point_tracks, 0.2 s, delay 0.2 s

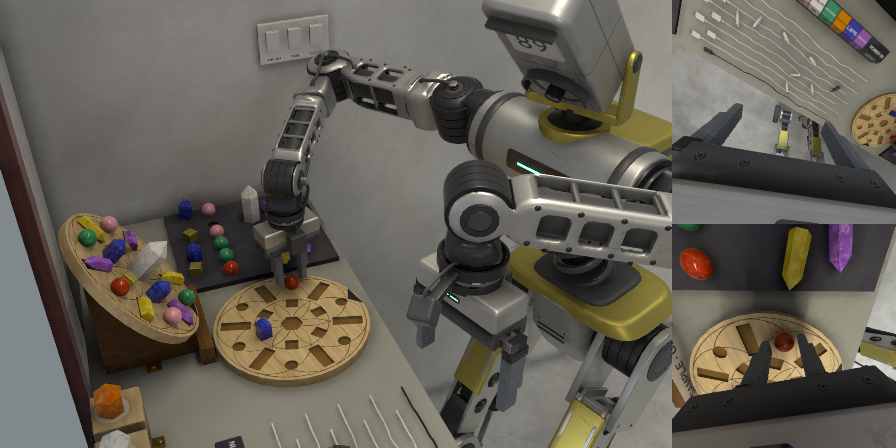R -84 94 1444, 3 82 56, 84 -33 43, 37. L 137 151 837, 3 83 56, -60 -43 67, 110. Base. Camera 1728, -3 -83 -56
0: (285.2, 220.4, 1.376)
1: (276.3, 279.5, 1.432)
2: (303.0, 268.6, 1.456)
10: (470.4, 275.8, 0.769)
11: (422.0, 332.4, 0.880)
12: (508.8, 399.4, 0.793)
base: (0.000, 0.000, 0.000)

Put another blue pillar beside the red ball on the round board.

0: (262.5, 189.9, 1.386)
1: (253.5, 246.2, 1.451)
2: (279.9, 238.4, 1.468)
10: (470.6, 275.7, 0.769)
11: (422.1, 332.3, 0.880)
12: (508.9, 399.3, 0.793)
